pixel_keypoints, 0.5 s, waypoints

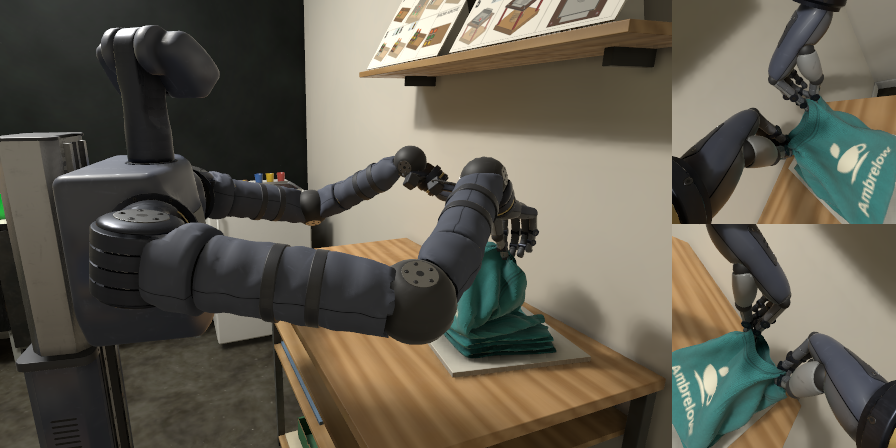R 339 53 859, 22 89 40, 64 -44 63, 0, tips 15 39 124, 22 49 125, 5 50 126, -12 47 122, -28 49 110. L 307 31 947, 28 94 21, -88 17 44, 0, tips 15 -45 125, 22 -55 127, 5 -44 124, -13 -46 122, -28 -48 109. Base. Camera 1300, -1 -97 -26

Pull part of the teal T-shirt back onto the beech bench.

R596441455603531456608523457t506540477i496477488m500487493r500501500l500500500 L570433463579514466588511465t506459476i497527487m500508495r500500500l500500500 B500500500
